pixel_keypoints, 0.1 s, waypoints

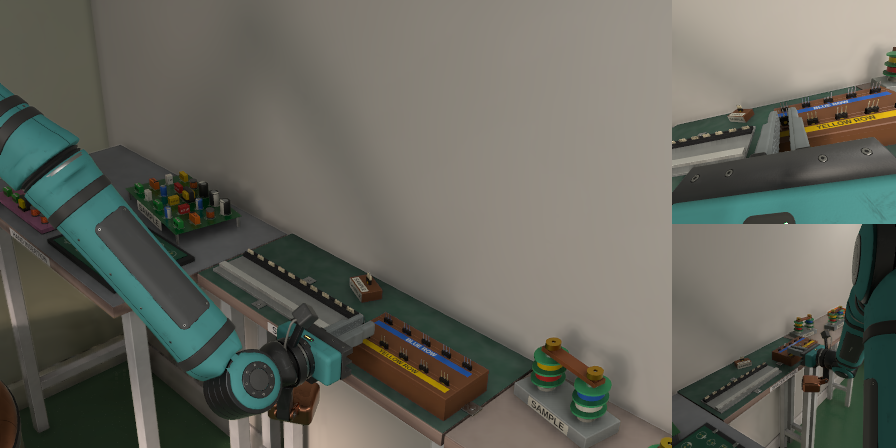R 38 154 1228, 73 -27 63, 69 34 -64, 14. Base. Camera 764, 1 -89 -46

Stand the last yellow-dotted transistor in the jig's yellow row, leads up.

R464693501517644500531656503 B500500500
